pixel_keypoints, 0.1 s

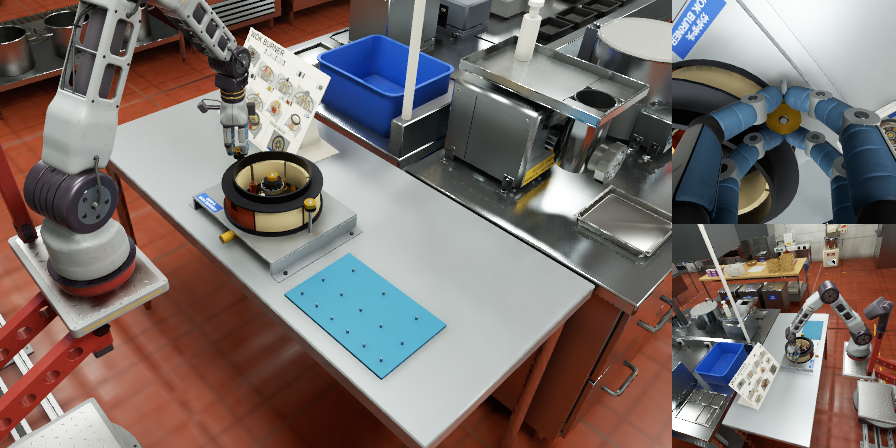R -259 -198 1556, -3 76 65, -4 -65 76, 1, tips 19 -8 146, 18 9 145, -18 8 146, -18 -8 146. Base. Camera 1012, 3 -76 -65

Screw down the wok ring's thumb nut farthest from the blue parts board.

R398327500400389502403384498t499502500i501500500m500499500r501500500 B500500500
